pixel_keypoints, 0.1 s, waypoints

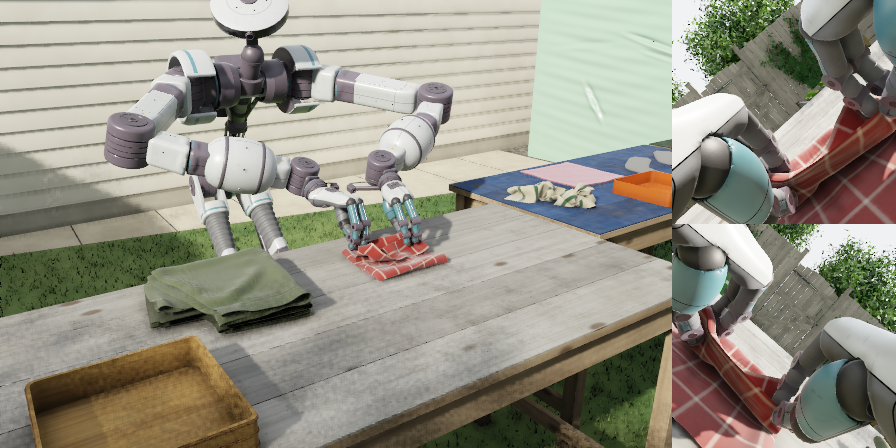R 49 48 1485, 26 95 -17, 57 -29 -77, 0, tips 23 59 152, 30 75 154, 6 58 152. L 182 37 1523, 26 95 -16, -17 21 96, 0, tips 23 -50 151, 29 -70 154, 6 -70 153. Base. Camera 1383, -2 -94 -33

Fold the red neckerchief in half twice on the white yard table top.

R506459500516529500521525500t502524487i499483494m500495497 L557454500t502477490i500517493m500507496 B500500500
